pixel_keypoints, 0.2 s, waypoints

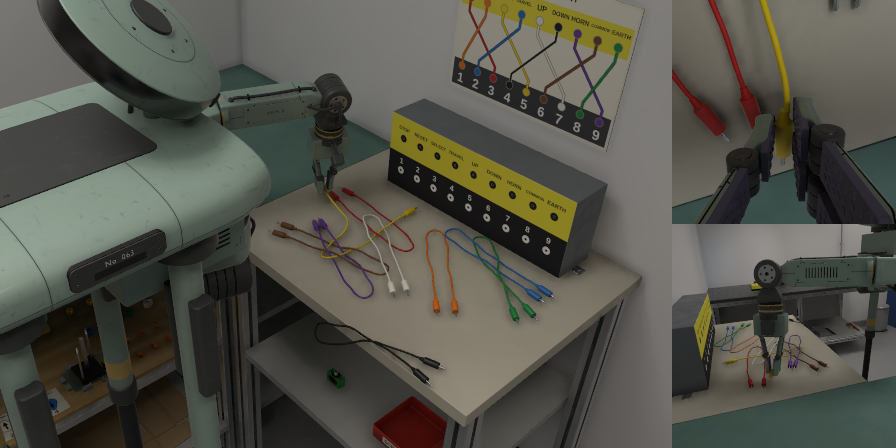R -27 -95 1774, -7 71 70, -95 15 -26, 12. Base. Camera 997, 3 -82 -58

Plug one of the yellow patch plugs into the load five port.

R482394509486452510470457506 B500500500
